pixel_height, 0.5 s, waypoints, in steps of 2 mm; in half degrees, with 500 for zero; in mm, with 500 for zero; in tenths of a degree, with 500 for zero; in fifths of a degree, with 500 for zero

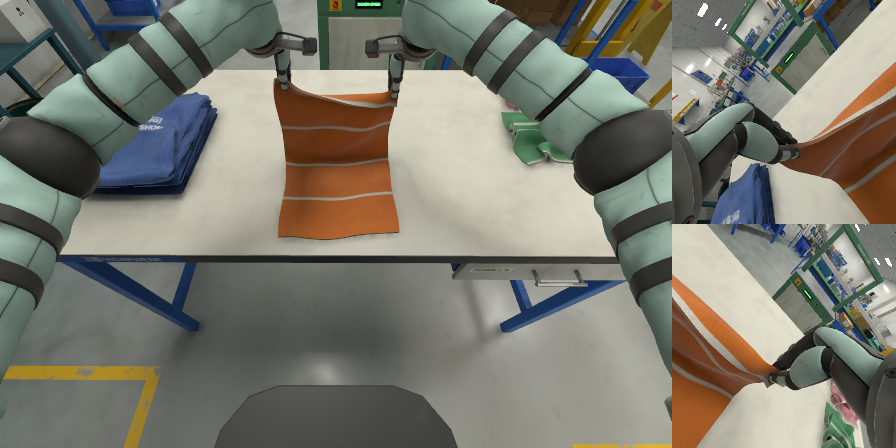R 116 319 538, 0 100 2, 0 -2 100, 1, tips 13 28 105, 16 42 105, 7 42 107. L -99 296 533, 0 99 13, 0 13 -99, 0, tips 13 -29 106, 18 -41 105, 3 -42 105. Base. Head 0 46. Camera 1307, 0 83 56, 100 0 0

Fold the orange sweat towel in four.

R392111481506500500499t502524491i500488495m498491495 L284107491511500500500t503475490i498514494m500505497 E500499
